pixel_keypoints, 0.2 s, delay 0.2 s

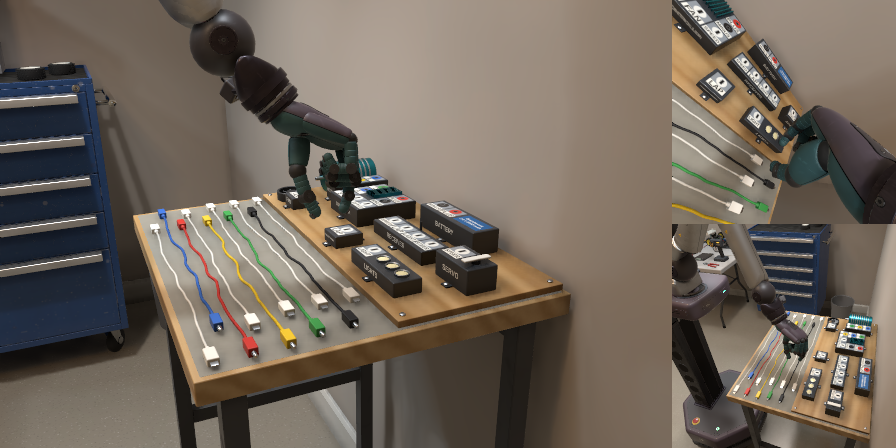R -8 -24 810, 13 99 6, 92 -14 36, 14, tips 15 26 125, 16 66 125, 6 44 74, -10 40 66, -21 39 60. Base. Camera 1190, -2 -94 -34

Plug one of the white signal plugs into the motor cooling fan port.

R492417523500554513514550507t501510498i501492498m500500499r500501499l500500499
